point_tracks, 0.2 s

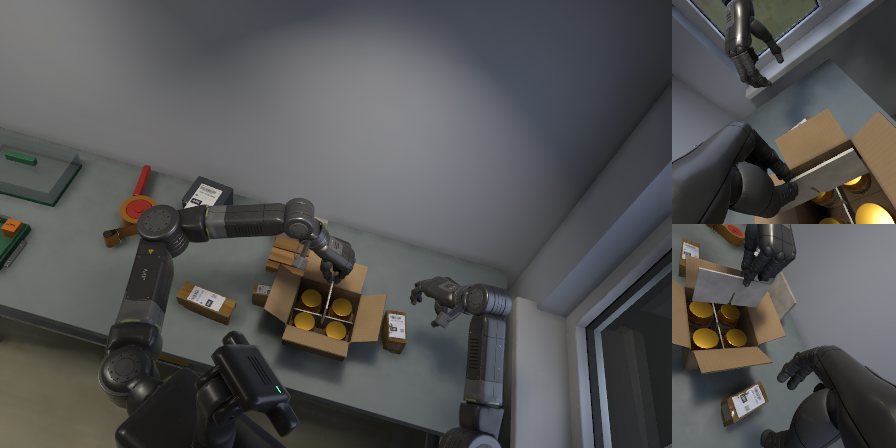R 218 211 1335, -16 61 77, -52 -72 46, 55, tips 15 12 125, 24 82 126, 6 82 126, -10 40 66, -21 39 59. L -3 138 1367, -12 63 77, -99 -16 -2, 0, tips 15 -37 124, 17 -50 125, 7 -45 63, -10 -43 56, -22 -42 50. Base. Camera 1387, 16 -61 -77
0: (440.3, 283.8, 1.242)
1: (434.3, 322.3, 1.317)
2: (415.7, 297.9, 1.352)
3: (0.015, 0.012, 0.125)
4: (0.024, 0.082, 0.126)
5: (0.006, 0.082, 0.126)
6: (-0.010, 0.040, 0.066)
7: (-0.021, 0.039, 0.059)
10: (339.6, 250.0, 1.275)
11: (329.7, 278.0, 1.367)
12: (337.7, 279.2, 1.367)
13: (0.015, -0.037, 0.124)
14: (0.017, -0.050, 0.125)
15: (0.007, -0.045, 0.063)
16: (-0.010, -0.043, 0.056)
17: (-0.022, -0.042, 0.050)
base: (0.000, 0.000, 0.000)

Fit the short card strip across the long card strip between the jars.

0: (440.3, 283.7, 1.242)
1: (434.4, 322.3, 1.317)
2: (415.7, 297.8, 1.352)
4: (0.024, 0.083, 0.126)
10: (338.3, 256.2, 1.296)
11: (328.5, 283.7, 1.387)
12: (336.3, 285.0, 1.387)
13: (0.016, -0.047, 0.121)
14: (0.018, -0.043, 0.123)
15: (0.007, -0.044, 0.063)
16: (-0.011, -0.043, 0.056)
